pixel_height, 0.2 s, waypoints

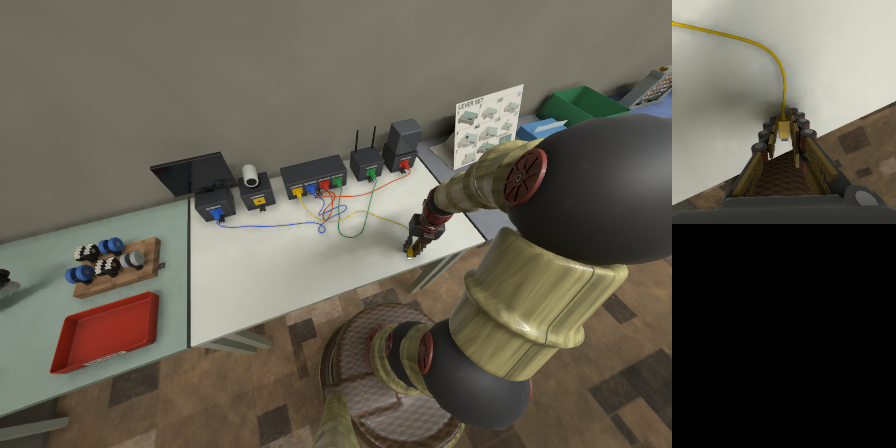R 270 727 365, -4 100 0, 99 4 -15, 19. Base. Camera 749, 0 84 54, 100 0 0

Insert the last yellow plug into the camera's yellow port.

R410248023500500496497 B500500500
